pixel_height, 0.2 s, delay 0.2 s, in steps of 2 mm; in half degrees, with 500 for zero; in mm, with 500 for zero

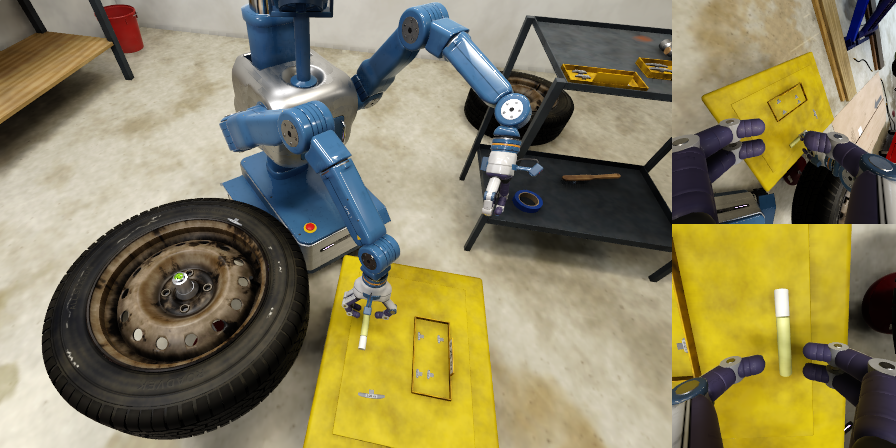R 108 845 389, -2 99 -16, -98 1 20, 36, tips 0 -27 129, 12 26 131, -12 26 131. L 379 590 525, -11 78 -62, -58 -56 -60, 37, tips 0 28 129, 12 -26 130, -12 -26 130. Camera 1239, 2 77 64, 100 -3 0

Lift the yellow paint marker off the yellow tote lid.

R366315193500500500501t500500500i500500500m500500500 L489215324t500501500i500500500m500500500
